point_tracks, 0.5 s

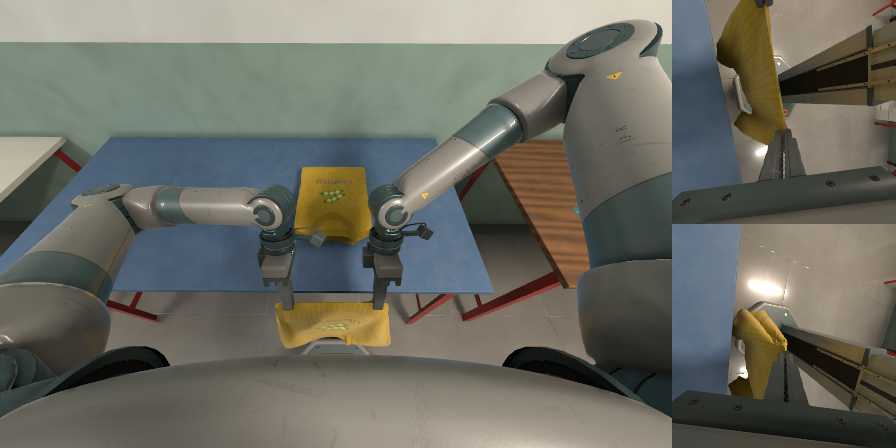R 103 193 550, 1 87 49, 1 49 -87, 2. L -116 194 548, 1 87 49, 1 49 -87, 4. Base. Head 0 56. Camera 722, 0 -56 -83
0: (381.6, 263.3, 0.491)
1: (376.1, 298.1, 0.559)
2: (377.7, 305.3, 0.540)
10: (281.4, 263.6, 0.490)
11: (286.7, 306.0, 0.538)
12: (288.4, 298.2, 0.559)
base: (0.000, 0.000, 0.000)
head: (0.001, 0.978)

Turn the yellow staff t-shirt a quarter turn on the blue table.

0: (381.0, 263.7, 0.497)
1: (375.7, 298.6, 0.564)
2: (377.0, 305.1, 0.546)
10: (281.7, 264.4, 0.494)
11: (287.1, 305.9, 0.543)
12: (288.5, 299.1, 0.561)
head: (0.003, 0.978)
